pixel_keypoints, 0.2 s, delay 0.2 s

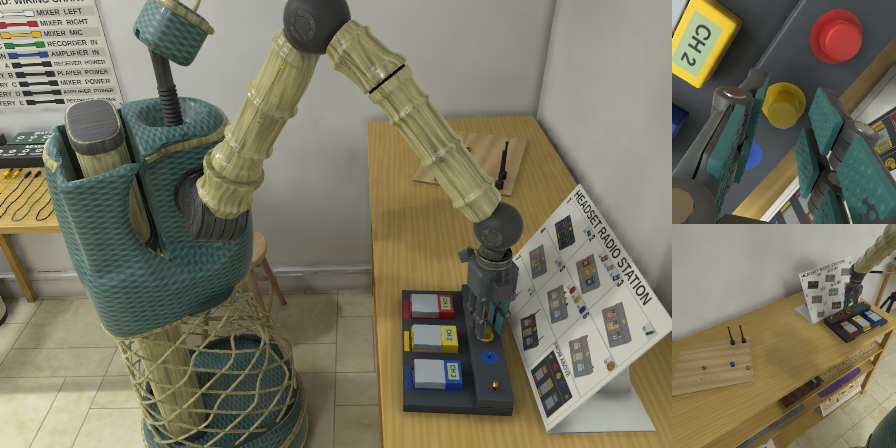R 304 197 1127, 6 84 54, 97 -18 18, 30. Base. Camera 901, -5 -82 -57

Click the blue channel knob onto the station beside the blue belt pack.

R652524533635599531657592531 B500500500
